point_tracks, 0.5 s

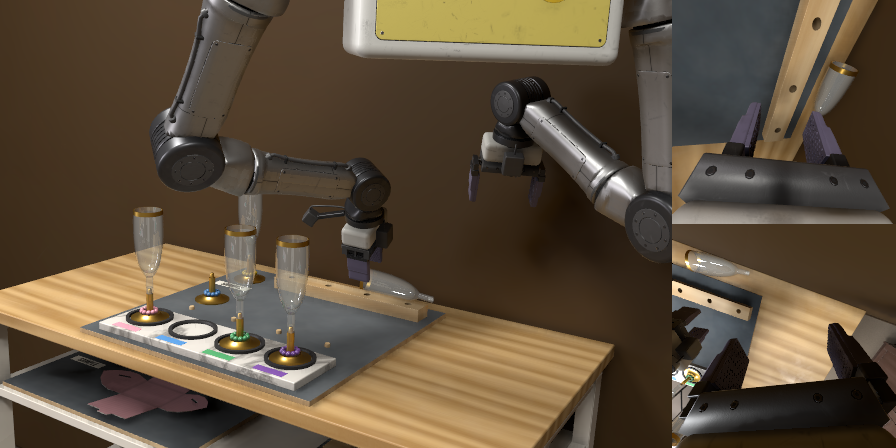R 292 -53 1392, -6 86 51, 99 9 -4, 94. L 55 74 1464, 4 82 57, 40 -54 74, 52. Base. Camera 1379, 3 -97 -23
0: (513.9, 129.5, 1.331)
1: (469.3, 189.6, 1.394)
2: (534.8, 195.5, 1.389)
10: (363.6, 209.1, 1.395)
11: (372.0, 252.2, 1.490)
12: (357.4, 274.6, 1.437)
base: (0.000, 0.000, 0.000)

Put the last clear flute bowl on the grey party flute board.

0: (514.0, 129.5, 1.331)
1: (469.3, 189.6, 1.394)
2: (534.7, 195.5, 1.389)
10: (364.7, 221.4, 1.492)
11: (375.2, 253.1, 1.597)
12: (360.7, 277.8, 1.552)
